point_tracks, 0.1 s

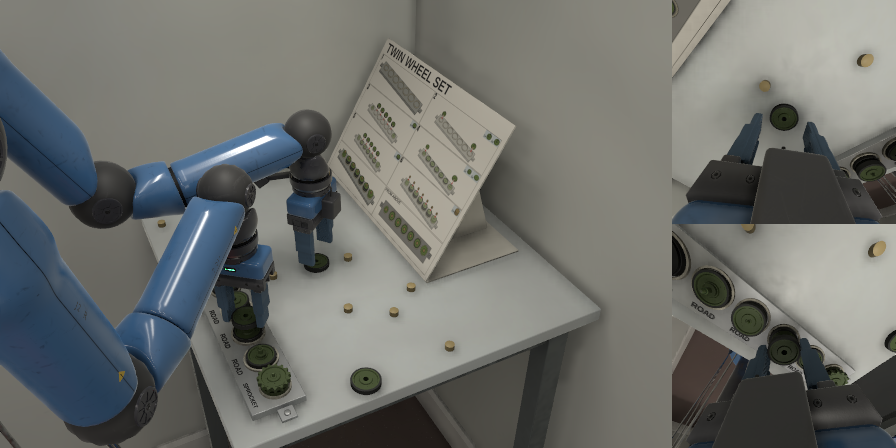R -139 137 1078, 4 81 59, 96 12 -24, 44. L -35 39 1229, 4 81 59, -42 55 -72, 60. Base. Camera 1596, -4 -81 -59
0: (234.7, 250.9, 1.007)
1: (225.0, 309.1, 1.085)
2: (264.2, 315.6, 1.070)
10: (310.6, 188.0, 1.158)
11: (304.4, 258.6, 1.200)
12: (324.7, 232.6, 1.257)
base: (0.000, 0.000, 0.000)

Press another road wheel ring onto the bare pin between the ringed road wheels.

0: (234.7, 253.4, 1.011)
1: (228.0, 311.8, 1.088)
2: (261.1, 317.3, 1.075)
10: (311.1, 196.4, 1.167)
11: (304.6, 266.3, 1.209)
12: (324.9, 240.0, 1.267)
